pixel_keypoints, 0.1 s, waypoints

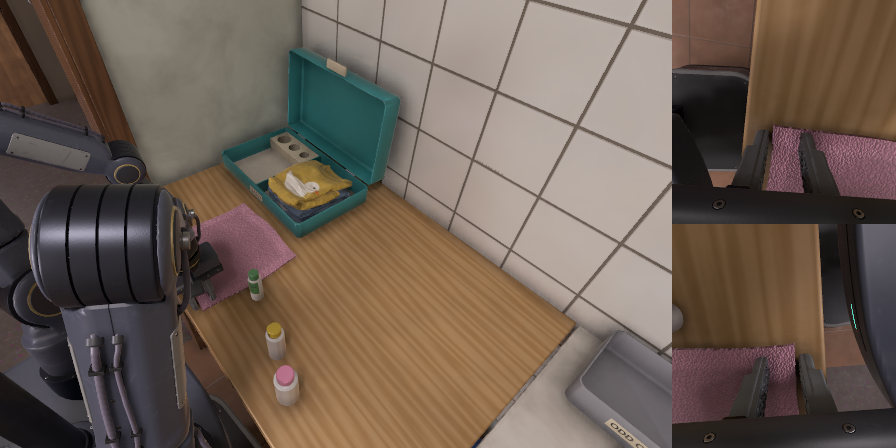R -268 150 766, 2 68 73, -79 46 -41, 27. L -393 41 868, 1 69 73, 72 -51 47, 26. Base. Camera 670, 3 -71 -71

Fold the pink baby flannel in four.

R349556503376602500357619503 L308470502336520499319534503 B500500500
